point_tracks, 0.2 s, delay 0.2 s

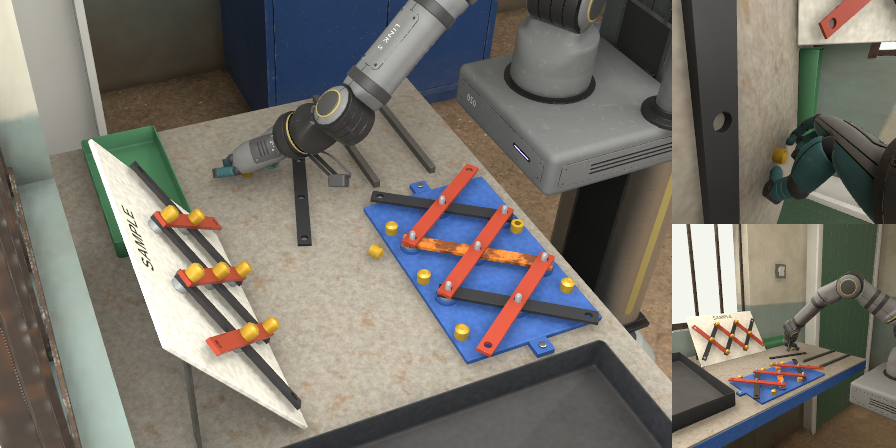R -135 -81 1336, -27 12 95, -92 24 -30, 21, tips 13 17 90, 13 66 91, 5 36 62. Base. Camera 830, 2 -75 -66
0: (258.9, 151.8, 1.221)
1: (256.4, 164.7, 1.342)
2: (229.6, 170.9, 1.330)
3: (0.013, 0.017, 0.090)
4: (0.013, 0.066, 0.091)
5: (0.005, 0.036, 0.062)
base: (0.000, 0.000, 0.000)

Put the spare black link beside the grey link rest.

0: (253.1, 124.0, 1.214)
1: (256.1, 157.5, 1.330)
2: (230.5, 163.5, 1.318)
3: (0.014, 0.017, 0.091)
4: (0.013, 0.062, 0.091)
